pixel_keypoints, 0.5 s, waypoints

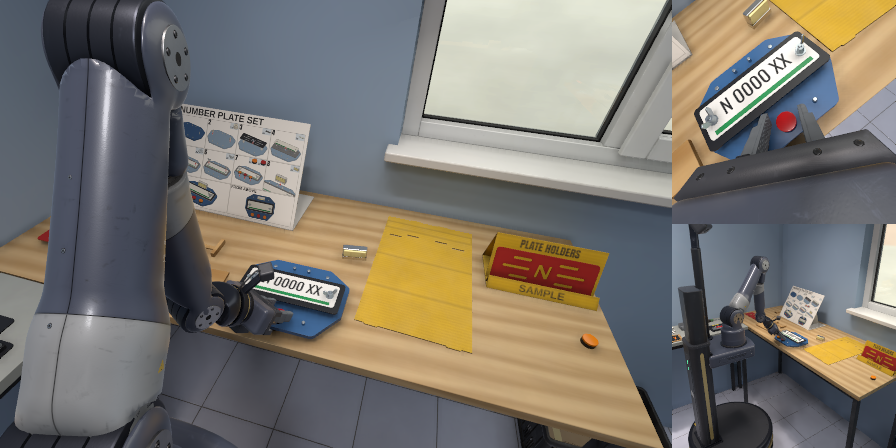R -119 176 715, 41 26 87, 77 41 -49, 40. Base. Camera 1426, 5 -80 -60

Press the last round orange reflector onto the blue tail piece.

R450596453472591463498622447 B500500500
